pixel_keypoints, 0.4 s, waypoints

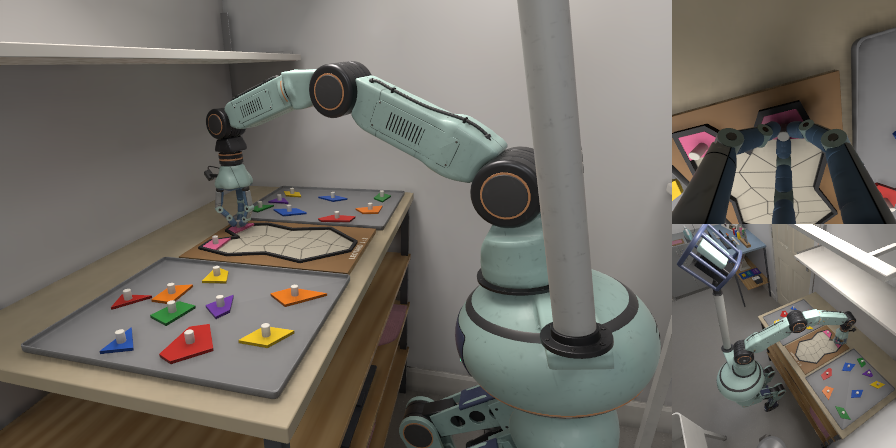R -254 -9 1187, 5 95 31, 89 -19 42, 8, tips 0 -13 146, 11 6 146, -10 5 146. Base. Camera 404, -4 -94 -33

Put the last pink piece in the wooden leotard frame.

R397421498394491495410487500t500492500i507504500m493504500 B500500500
